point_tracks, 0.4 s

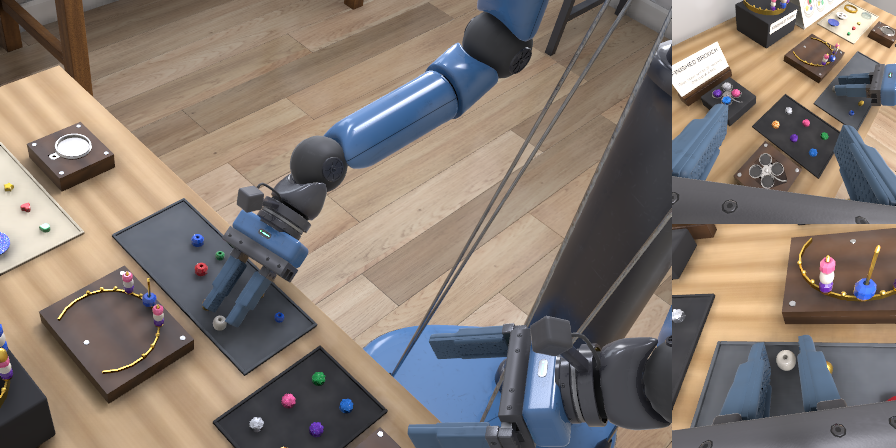R -142 109 1031, -54 84 -11, -82 -48 32, 27. L 94 156 757, -88 12 46, 27 -68 69, 94. Base. Camera 861, 12 -69 -72
0: (274.9, 229.5, 1.044)
1: (238.0, 317.6, 1.024)
2: (209.7, 298.7, 1.039)
10: (563.6, 384.8, 0.702)
11: (445.1, 341.6, 0.796)
12: (423.1, 441.1, 0.718)
base: (0.000, 0.000, 0.000)

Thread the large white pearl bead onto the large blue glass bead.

0: (270.7, 236.7, 1.045)
1: (233.9, 325.0, 1.024)
2: (205.4, 305.7, 1.040)
10: (563.5, 384.8, 0.702)
11: (445.0, 341.6, 0.796)
12: (423.0, 441.2, 0.718)
